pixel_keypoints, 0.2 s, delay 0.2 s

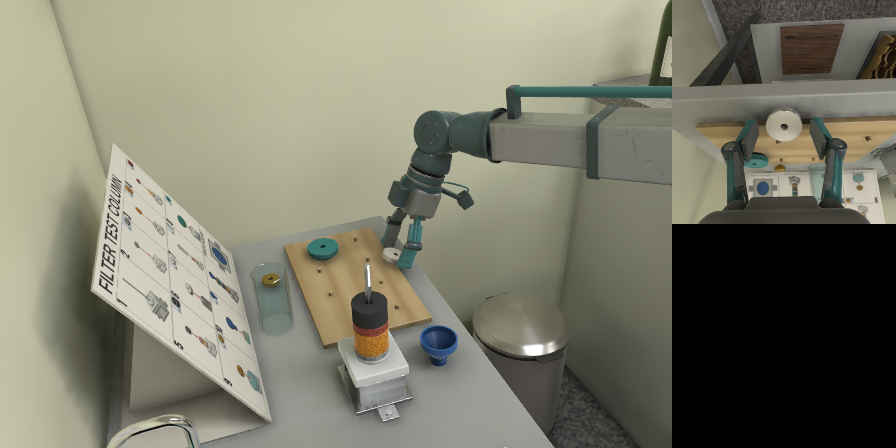R 109 49 1029, -28 87 40, 28 47 -84, 66. Camera 600, -8 -86 -51

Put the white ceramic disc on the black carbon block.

R582452501554529488564552515
